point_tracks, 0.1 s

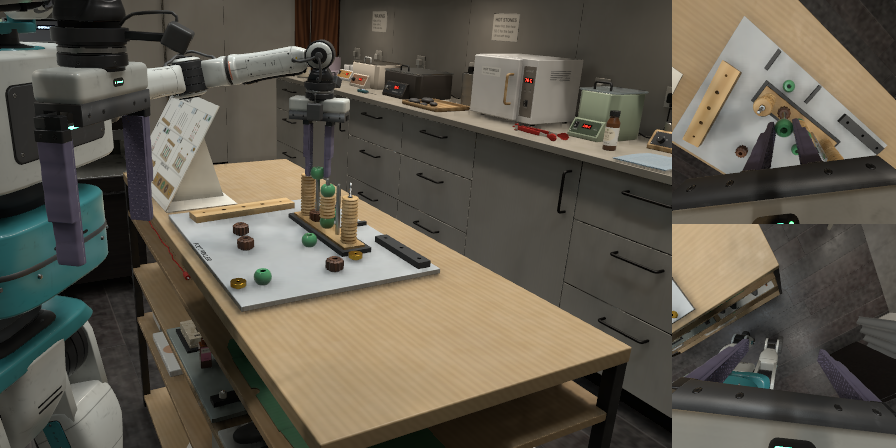R -237 5 643, -3 95 32, -18 31 -93, 128. L -41 -122 1414, -3 95 32, 97 11 -24, 32. Base. Camera 493, 3 -95 -32
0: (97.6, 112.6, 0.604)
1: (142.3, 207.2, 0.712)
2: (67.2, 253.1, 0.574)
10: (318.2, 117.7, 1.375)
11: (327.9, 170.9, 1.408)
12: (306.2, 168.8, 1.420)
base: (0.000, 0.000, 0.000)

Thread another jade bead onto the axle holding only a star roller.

0: (97.1, 112.4, 0.604)
1: (141.9, 207.0, 0.712)
2: (66.7, 252.9, 0.574)
10: (317.8, 130.5, 1.385)
11: (320.9, 182.4, 1.421)
12: (312.6, 181.6, 1.426)
